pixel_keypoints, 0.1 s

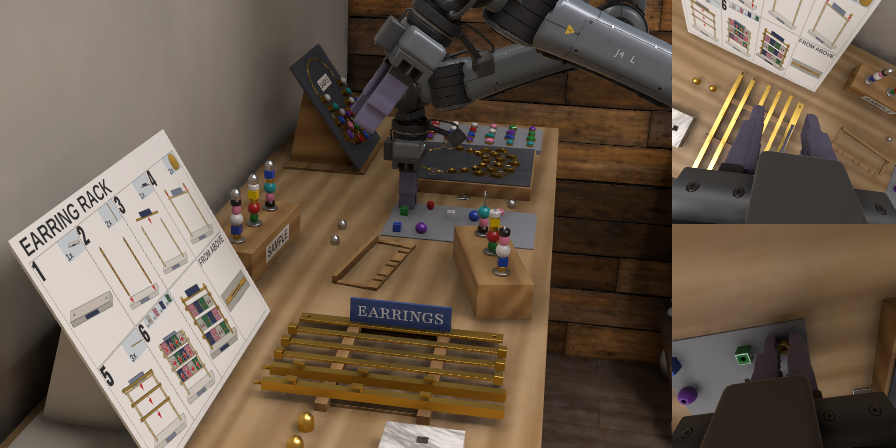R 133 -44 1875, -1 93 36, 22 -35 91, 12. L 37 -135 1251, -58 77 27, -5 -37 93, 40. Base. Camera 655, 1 -93 -36

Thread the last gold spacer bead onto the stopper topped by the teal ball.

R573366499570462500572456497 L588216500 B500500500
